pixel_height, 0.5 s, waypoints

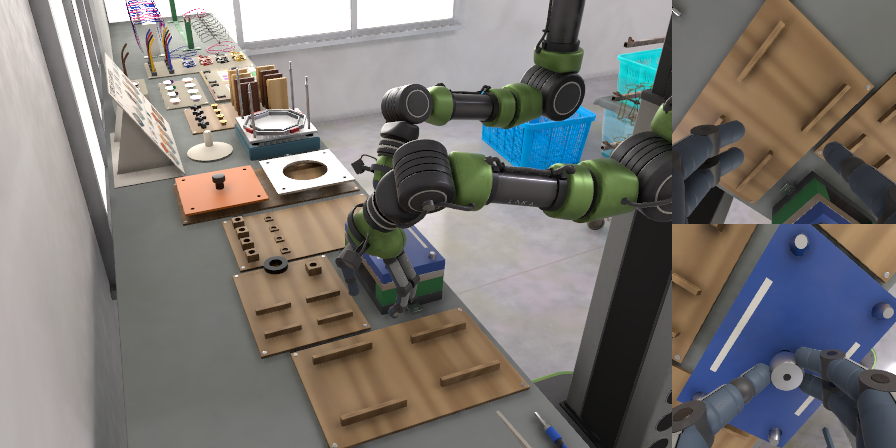R 93 611 991, 4 100 3, 50 -5 86, 18, tips 0 -18 145, 12 17 146, -12 18 147. L 45 570 718, 0 100 0, -82 0 57, 61, tips 0 40 146, 12 -39 147, -12 -39 146. Base. Camera 737, -1 52 85, 100 3 0

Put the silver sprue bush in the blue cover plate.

R391230113500500500486t500513495i500491497m500488496 L375295167500500500499t500501500i500500500m500501500 B500500500
